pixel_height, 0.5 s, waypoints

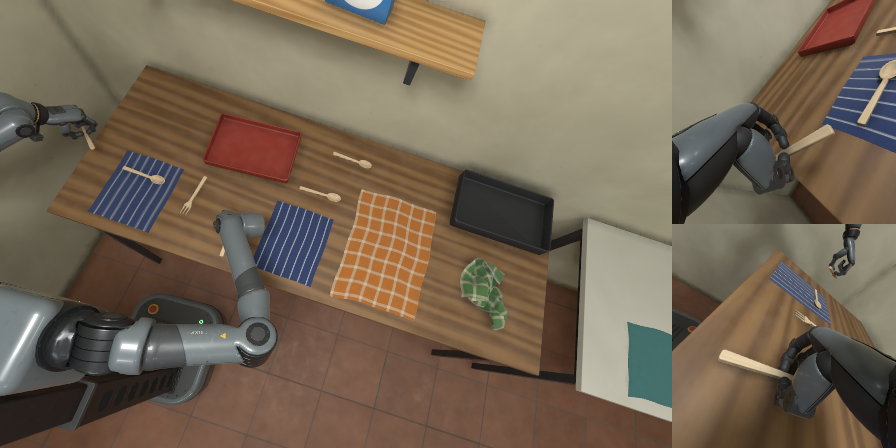R -243 1145 362, 0 100 1, -87 0 49, 0, tips 17 33 107, 25 54 109, 6 44 68, -13 40 60. L -733 1059 670, 1 100 0, -70 1 -71, 0, tips 18 -33 107, 25 -54 110, 6 -44 65, -13 -42 58. Base. Camera 1146, 11 94 33, 99 -11 0

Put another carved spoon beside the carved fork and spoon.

R227228027t501504499i500497498m500501497r500501499 L086132087t499497499i499505496m500500500r500500500 B500500500
